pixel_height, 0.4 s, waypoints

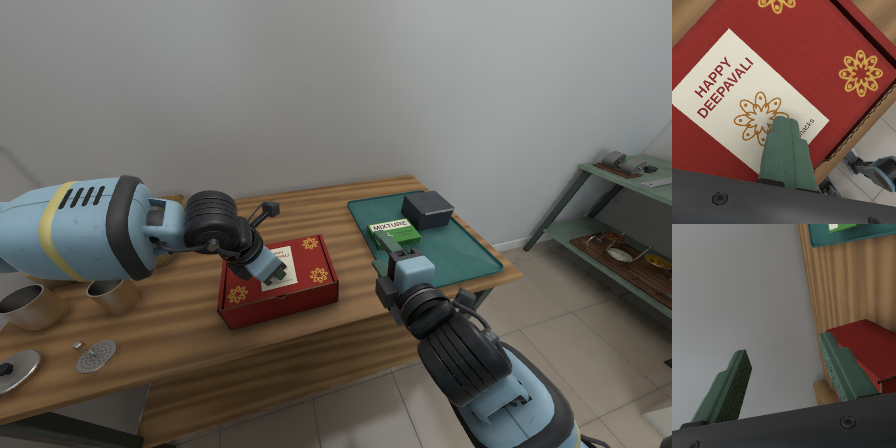R 83 316 294, -28 17 94, 5 98 -17, 60. L -125 400 306, 26 93 28, 72 0 -69, 0. Base. Camera 498, 0 64 76, 100 0 0

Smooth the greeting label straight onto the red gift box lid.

R379250182 L255263146500500500527 B500500500
